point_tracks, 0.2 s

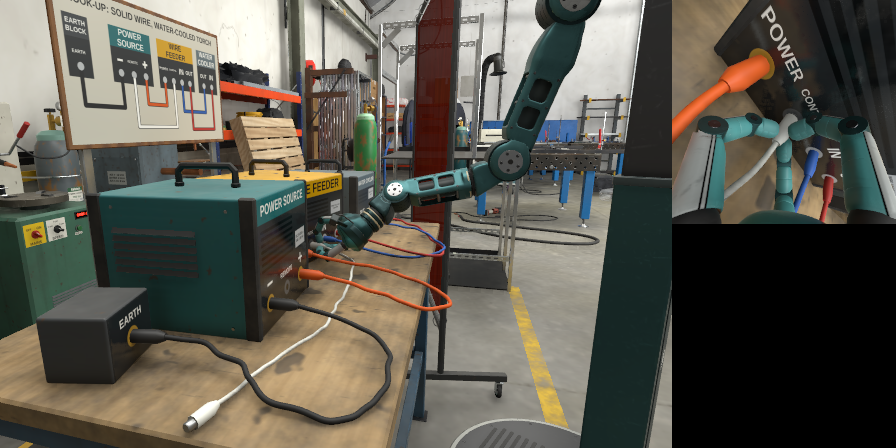R -46 59 1111, -79 36 49, 19 -63 75, 13, tips 0 -15 136, 12 7 133, -12 7 136. Base. Camera 344, -1 -98 -22
0: (355.0, 229.5, 1.051)
1: (316.0, 249.9, 1.098)
2: (318.7, 241.5, 1.123)
3: (0.000, -0.015, 0.136)
4: (0.012, 0.007, 0.133)
5: (-0.012, 0.007, 0.136)
base: (0.000, 0.000, 0.000)

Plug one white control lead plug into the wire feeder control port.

0: (349.2, 228.3, 1.058)
1: (311.2, 246.7, 1.110)
2: (312.9, 241.6, 1.125)
3: (0.000, 0.005, 0.120)
4: (-0.012, -0.006, 0.113)
5: (0.013, -0.007, 0.110)
